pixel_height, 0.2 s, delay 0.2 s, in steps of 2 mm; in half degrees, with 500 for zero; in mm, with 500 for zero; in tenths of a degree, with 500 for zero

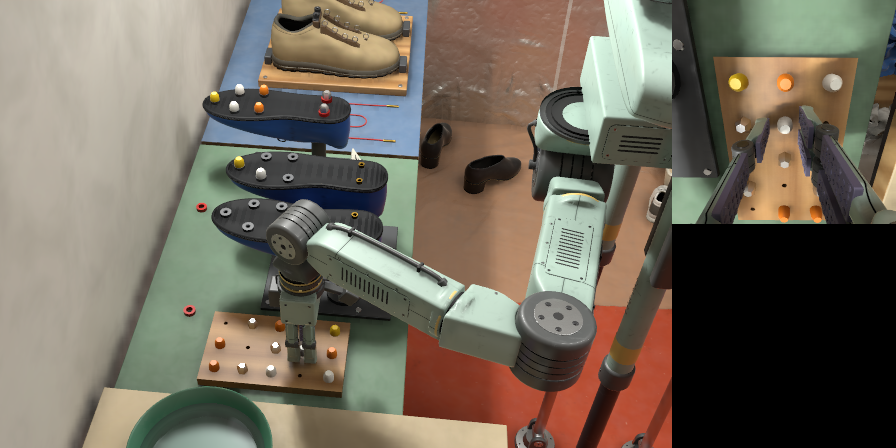R -49 1068 826, 0 100 0, -11 0 -99, 30. Base. Camera 1869, 0 70 71, 100 0 0

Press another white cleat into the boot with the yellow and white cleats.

R303343399500500500500 B500500500
